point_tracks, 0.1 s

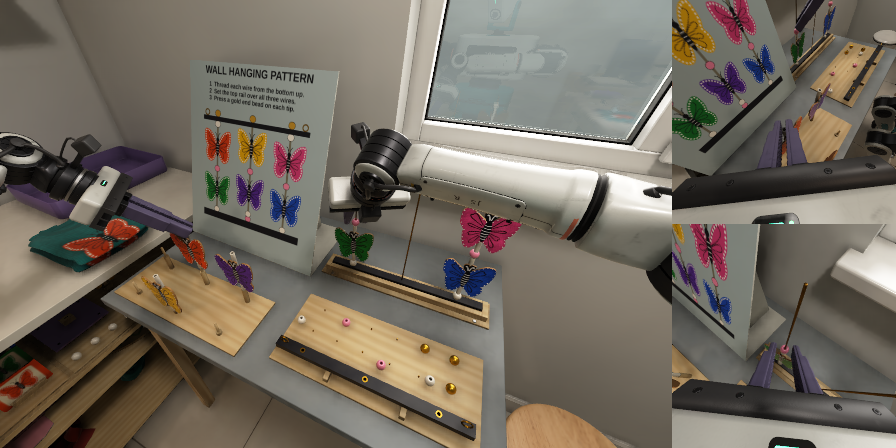R 44 -15 598, -6 25 97, 100 -6 8, 28. L -318 10 577, 67 42 62, 33 57 -75, 8. Base. Camera 1256, 0 -80 -60
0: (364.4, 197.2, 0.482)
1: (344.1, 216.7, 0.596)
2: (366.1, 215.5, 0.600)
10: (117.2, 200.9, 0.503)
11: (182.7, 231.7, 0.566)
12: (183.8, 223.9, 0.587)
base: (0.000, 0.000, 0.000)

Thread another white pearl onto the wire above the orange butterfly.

0: (363.0, 202.9, 0.456)
1: (340.8, 222.5, 0.569)
2: (363.7, 220.7, 0.574)
10: (110.6, 188.9, 0.488)
11: (178.8, 220.9, 0.554)
12: (179.6, 215.4, 0.569)
